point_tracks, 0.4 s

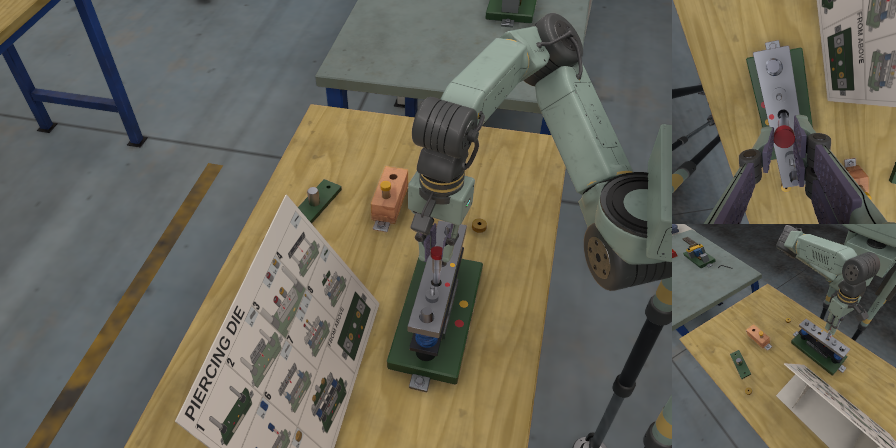R 162 38 1076, 7 68 73, -88 -30 37, 20. Base. Camera 1048, -8 -68 -73
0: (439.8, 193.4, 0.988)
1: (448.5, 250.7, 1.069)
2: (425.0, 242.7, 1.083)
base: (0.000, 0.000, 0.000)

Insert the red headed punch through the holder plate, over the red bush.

0: (439.4, 206.0, 1.007)
1: (442.0, 259.4, 1.091)
2: (430.5, 255.4, 1.099)
